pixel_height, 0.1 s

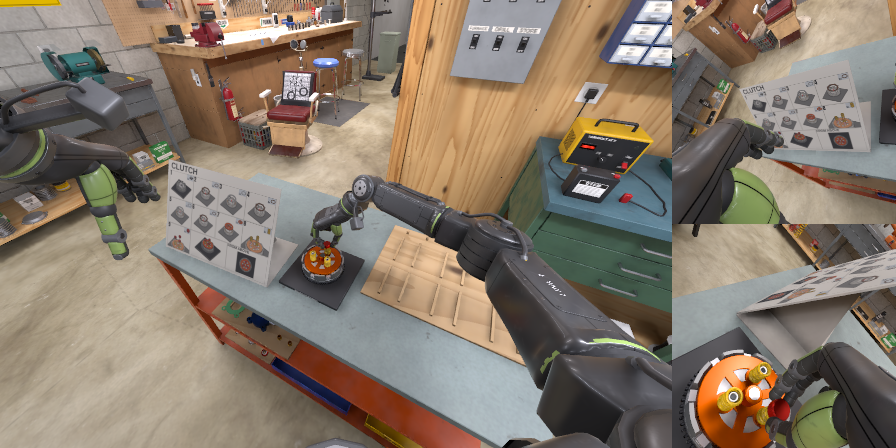R -24 546 512, 1 100 1, -99 1 15, 15, tips 15 33 125, 24 61 126, 6 64 126, -10 41 64, -22 39 58. L -277 231 263, 1 100 0, 22 0 -97, 96, tips 15 12 123, 21 -106 124, 4 -106 125, -13 -107 122, -28 -104 102. Base. Camera 658, 0 67 74, 100 0 0

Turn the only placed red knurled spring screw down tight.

R326242114500537502486t502517494i498490497m499488495r500500497l501501497 L135218426500500500500 B500500500
